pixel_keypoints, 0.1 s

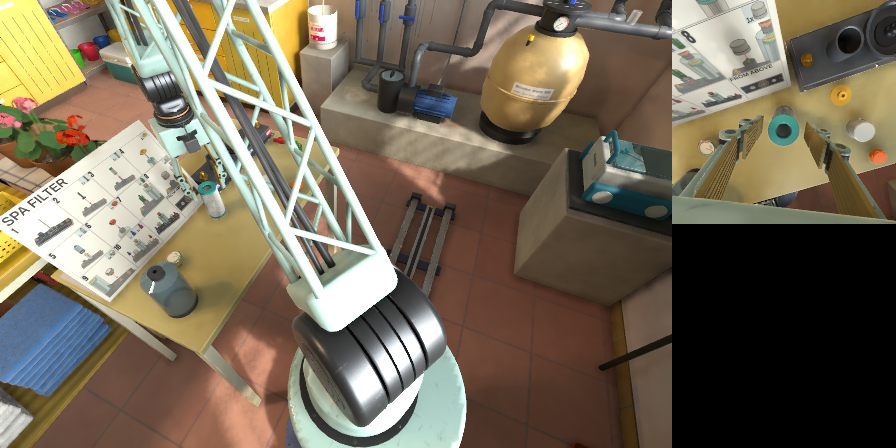R -400 -116 991, 0 63 78, 77 -50 40, 79. Base. Camera 1623, 0 -62 -78

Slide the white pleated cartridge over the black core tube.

R358400506357456508384436504 B500500500
